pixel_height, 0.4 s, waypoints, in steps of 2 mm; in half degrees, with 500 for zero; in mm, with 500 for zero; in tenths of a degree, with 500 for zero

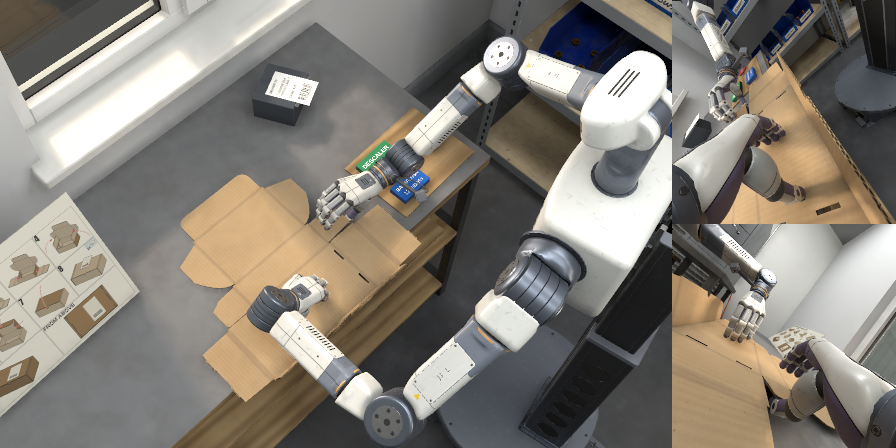R 21 1701 967, -57 71 -42, -57 -71 -42, 46, tips 15 16 124, 21 77 125, 4 77 125, -12 77 122, -27 80 109. L -41 1716 755, -7 99 8, -67 1 -74, 83, tips 15 2 124, 21 -96 125, 4 -95 125, -12 -96 122, -27 -95 107. Base. Camera 2538, 1 87 49, 100 -1 0

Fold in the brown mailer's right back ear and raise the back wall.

R334222419500500500499t500500500i500500500m500500500r500500500l500500500 L296312402499502501499t500501500i500500500m500500500r500500500l500499500 B500500500
